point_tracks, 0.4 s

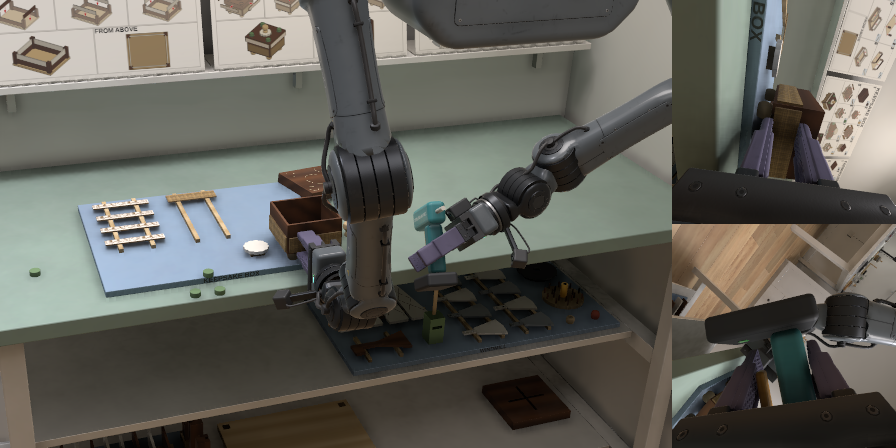R 140 55 1627, -83 51 -23, 15 -19 -97, 52. L -50 38 1730, -35 -43 83, 3 -89 -45, 27. Base. Camera 1630, 4 -90 -44
0: (481.1, 219.2, 1.654)
1: (416.8, 260.9, 1.662)
2: (427.2, 253.9, 1.592)
10: (330.3, 278.8, 1.630)
11: (306.1, 233.3, 1.719)
12: (305.6, 257.5, 1.740)
base: (0.000, 0.000, 0.000)

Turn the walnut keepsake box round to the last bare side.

0: (481.3, 218.9, 1.654)
1: (417.0, 260.6, 1.661)
2: (427.2, 253.7, 1.592)
10: (331.3, 280.1, 1.626)
11: (306.9, 237.0, 1.717)
12: (306.5, 256.4, 1.734)
